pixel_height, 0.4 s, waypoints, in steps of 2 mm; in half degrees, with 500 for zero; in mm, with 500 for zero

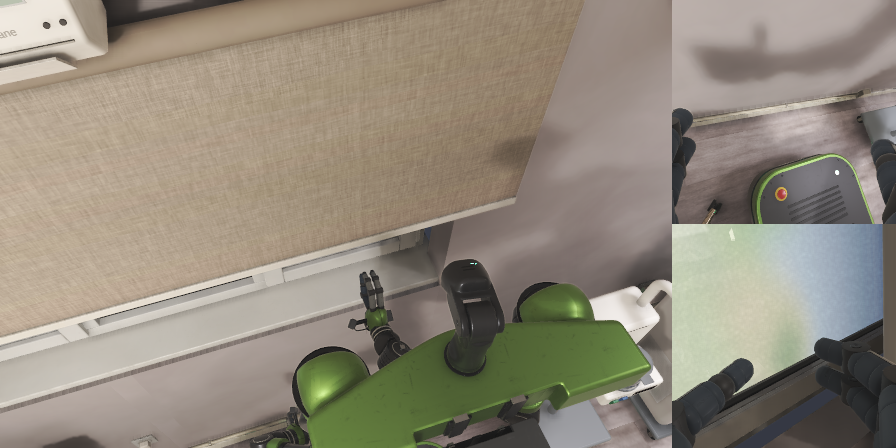R 25 1267 756, -22 -47 85, 27 -87 -41, 45, tips 0 -32 145, 12 31 147, -12 31 147. L -163 1745 518, 24 73 64, 96 -26 -7, 126, tips 0 75 145, 12 -74 147, -12 -74 147. Camera 2551, -4 80 60, 100 5 0

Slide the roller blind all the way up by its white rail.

R343274687546506498501t500500500i500500500m500500500 L310416403500500500500
